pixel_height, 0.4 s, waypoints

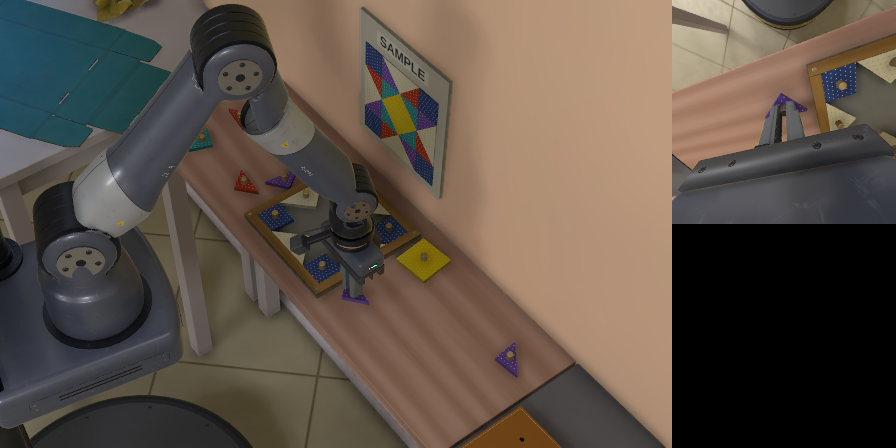R 12 1442 1116, 1 100 0, -56 1 83, 9. Base. Camera 1496, -1 76 65, 100 1 0

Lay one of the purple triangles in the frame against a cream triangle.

R319228064500447500491
